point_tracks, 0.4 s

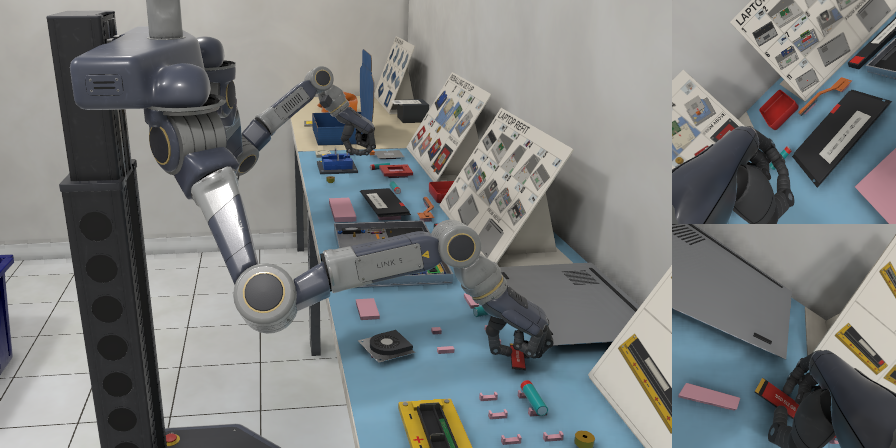R 300 222 1127, 1 93 36, 99 5 -15, 8, tips 18 30 107, 18 62 109, 7 44 67, -10 41 60, -21 41 54. L 66 -187 1897, 0 94 35, -100 -2 7, 0, tips 17 -41 106, 20 -50 107, 7 -45 63, -10 -43 56, -22 -42 51. Base. Camera 620, 0 -93 -36
0: (523.6, 292.8, 1.084)
1: (508.1, 357.2, 1.129)
2: (525.8, 358.6, 1.125)
3: (0.018, 0.030, 0.107)
4: (0.018, 0.062, 0.109)
5: (0.007, 0.044, 0.067)
6: (-0.010, 0.041, 0.060)
7: (-0.021, 0.041, 0.054)
10: (359.2, 112.8, 1.855)
11: (355.2, 155.6, 1.898)
12: (362.4, 155.7, 1.897)
13: (0.017, -0.041, 0.106)
14: (0.020, -0.050, 0.107)
15: (0.007, -0.045, 0.063)
16: (-0.010, -0.043, 0.056)
17: (-0.022, -0.042, 0.051)
base: (0.000, 0.000, 0.000)

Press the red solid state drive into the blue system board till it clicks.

0: (514.4, 257.4, 1.094)
1: (502.1, 322.9, 1.139)
2: (514.4, 323.6, 1.136)
3: (0.018, 0.031, 0.105)
4: (0.018, 0.058, 0.107)
7: (-0.021, 0.041, 0.053)
10: (359.2, 112.7, 1.855)
11: (355.1, 155.6, 1.898)
12: (362.3, 155.7, 1.897)
13: (0.020, -0.056, 0.095)
14: (0.022, -0.035, 0.096)
17: (-0.021, -0.042, 0.051)
